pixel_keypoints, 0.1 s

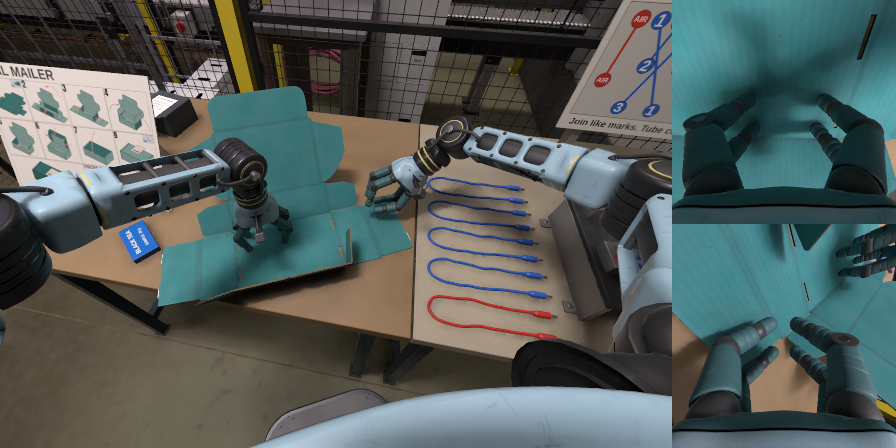R 90 -55 682, -68 51 53, -73 -52 -44, 12, tips 19 -14 131, 19 14 131, -19 14 131, -19 -14 131. L -159 29 658, 0 58 81, -96 22 -16, 62, tips 18 41 131, 19 -37 130, -19 -36 131, -19 39 131. Base. Camera 566, 0 -59 -81

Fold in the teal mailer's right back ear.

R568399548535452540524437544t500500500i500500500m500500500r500501500 L419474520412529516450515518t500501500i500495501m500495500r500502500
